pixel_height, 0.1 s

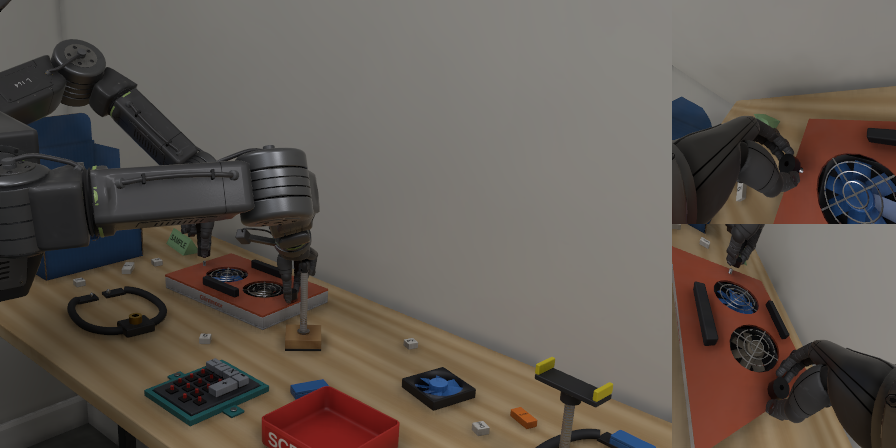R -67 586 1385, 1 100 -1, 12 1 99, 30, tips 12 18 105, 20 60 105, 5 61 106, -9 35 47, -18 34 43. L -244 566 1543, 0 100 0, 20 0 -98, 19, tips 12 -23 104, 20 -54 105, 6 -55 105, -9 -36 47, -18 -35 43. Base. Camera 629, 1 31 95, 100 -3 0

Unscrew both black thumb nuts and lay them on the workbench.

R290290044501556500501t500500500m500500500r500499505l500499504 L204248063500500500485t501487496i499507498m499507497r500500500l500500500 B500500500
